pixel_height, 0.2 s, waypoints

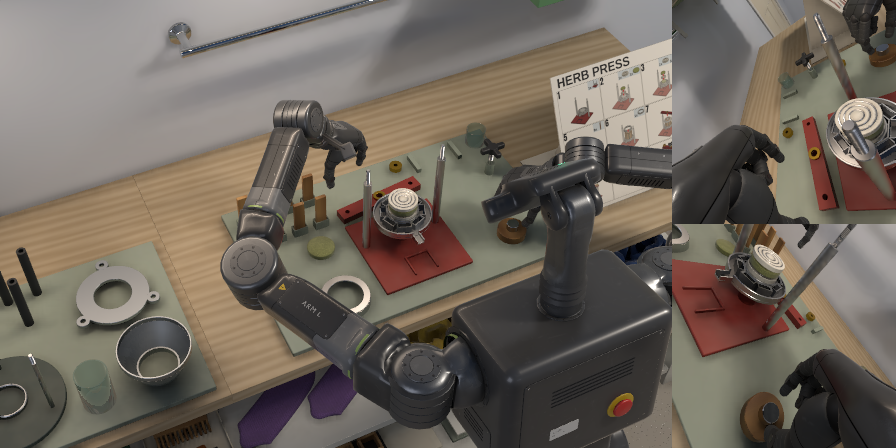R 343 1370 1260, 0 100 -1, -82 0 58, 22, tips 15 21 124, 15 72 125, 6 43 74, -10 40 66, -21 39 59. L 8 1289 1306, 0 100 0, -68 1 -73, 45, tips 15 -6 124, 15 -88 126, 6 -44 74, -10 -40 66, -21 -39 60. Base. Camera 1434, -1 74 67, 100 1 0

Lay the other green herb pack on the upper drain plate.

R513215064500500500501t500500500i500500500m500500499r500500500l500501500 L331194123500537500499i500500500m500500500r500500500l500500500 B500500500
